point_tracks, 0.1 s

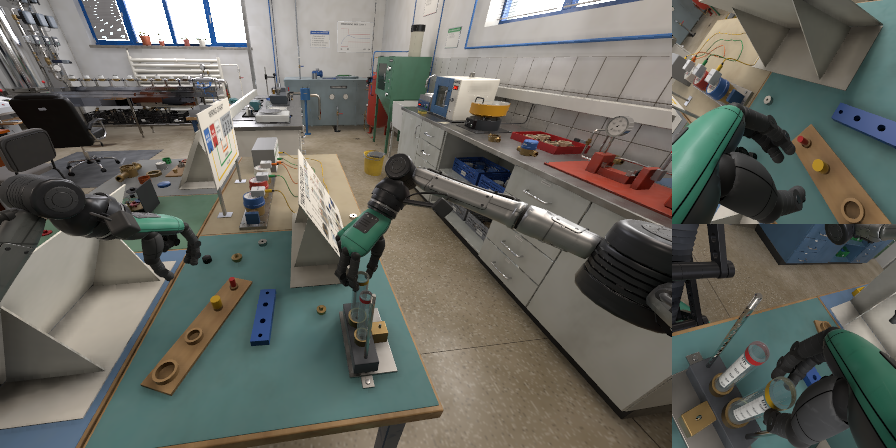R 49 109 509, -2 86 51, -78 30 -55, 27, tips 15 25 124, 24 67 126, 5 66 125, -10 42 56, -22 42 51. L -302 81 492, -1 84 55, -39 50 -77, 32, tips 15 -23 125, 24 -70 125, 6 -70 126, -10 -40 66, -21 -39 59. Base. Head -8 29. Camera 539, 1 -84 -54
0: (364.5, 226.3, 0.448)
1: (367.9, 272.7, 0.522)
2: (350.7, 282.5, 0.496)
3: (0.015, 0.025, 0.124)
4: (0.024, 0.067, 0.126)
5: (0.005, 0.066, 0.125)
6: (-0.010, 0.042, 0.056)
7: (-0.022, 0.042, 0.051)
10: (155.3, 211.1, 0.426)
11: (166.5, 273.5, 0.471)
12: (189.9, 256.7, 0.512)
13: (0.015, -0.023, 0.125)
14: (0.024, -0.070, 0.125)
15: (0.006, -0.070, 0.126)
16: (-0.010, -0.040, 0.066)
17: (-0.021, -0.039, 0.059)
base: (0.000, 0.000, 0.000)
head: (-0.141, 0.508)

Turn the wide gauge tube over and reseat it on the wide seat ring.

0: (364.5, 226.5, 0.449)
1: (368.7, 272.4, 0.524)
2: (350.0, 283.1, 0.496)
3: (0.015, 0.022, 0.124)
4: (0.024, 0.070, 0.126)
5: (0.006, 0.069, 0.125)
6: (-0.010, 0.041, 0.056)
10: (155.3, 211.0, 0.426)
11: (167.1, 273.0, 0.472)
12: (189.4, 256.9, 0.511)
13: (0.015, -0.024, 0.124)
14: (0.024, -0.069, 0.125)
15: (0.006, -0.067, 0.126)
16: (-0.010, -0.040, 0.065)
17: (-0.022, -0.040, 0.059)
